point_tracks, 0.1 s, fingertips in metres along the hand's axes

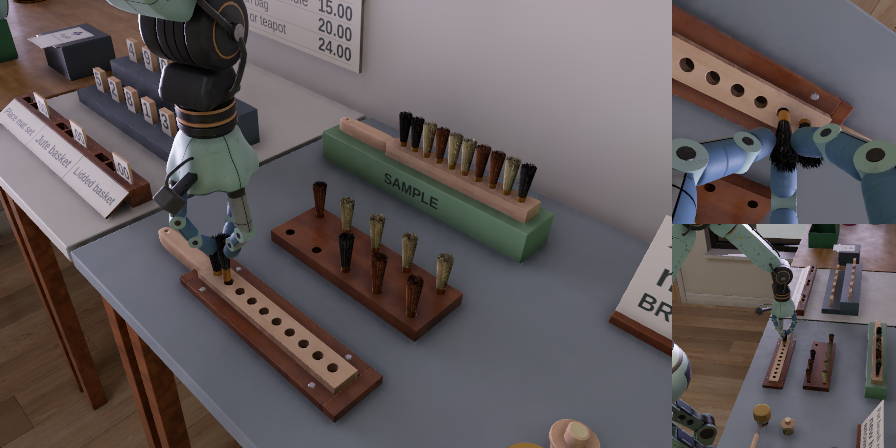R -132 20 677, -2 80 60, -69 -44 58, 13, tips 0 -15 146, 12 7 146, -12 7 146. Base. Camera 507, 1 -80 -60
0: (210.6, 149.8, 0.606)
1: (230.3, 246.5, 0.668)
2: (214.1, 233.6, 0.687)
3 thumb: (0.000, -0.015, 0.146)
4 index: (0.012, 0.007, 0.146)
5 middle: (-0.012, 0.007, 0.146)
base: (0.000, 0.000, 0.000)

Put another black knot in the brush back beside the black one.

0: (211.7, 150.4, 0.607)
1: (228.0, 244.4, 0.672)
2: (218.1, 236.6, 0.684)
3 thumb: (0.000, -0.010, 0.143)
4 index: (0.006, 0.003, 0.142)
5 middle: (-0.006, 0.003, 0.143)
